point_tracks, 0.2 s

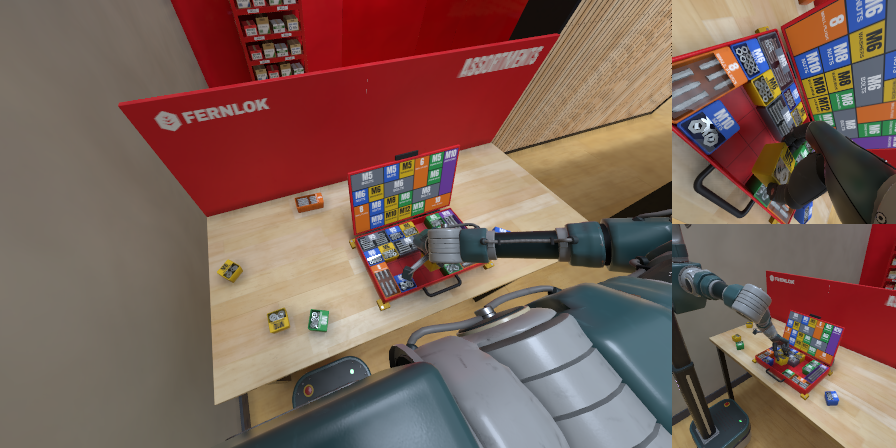R 295 99 681, 56 52 64, -35 -55 76, 48, tips 16 15 124, 24 78 125, 6 78 125, -10 43 56, -22 41 51. Base. Head -20 55. Camera 713, 0 -57 -82
0: (419.3, 236.7, 0.604)
1: (439.8, 263.3, 0.655)
2: (424.7, 248.5, 0.706)
3: (0.016, 0.015, 0.124)
4: (0.024, 0.078, 0.125)
5: (0.006, 0.078, 0.125)
6: (-0.010, 0.043, 0.056)
7: (-0.022, 0.041, 0.051)
base: (0.000, 0.000, 0.000)
head: (-0.348, 0.961)

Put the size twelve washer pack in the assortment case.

0: (423.1, 236.8, 0.604)
1: (441.8, 262.4, 0.659)
2: (429.9, 250.7, 0.700)
3: (0.016, 0.035, 0.121)
4: (0.022, 0.068, 0.124)
5: (0.005, 0.067, 0.123)
7: (-0.021, 0.041, 0.052)
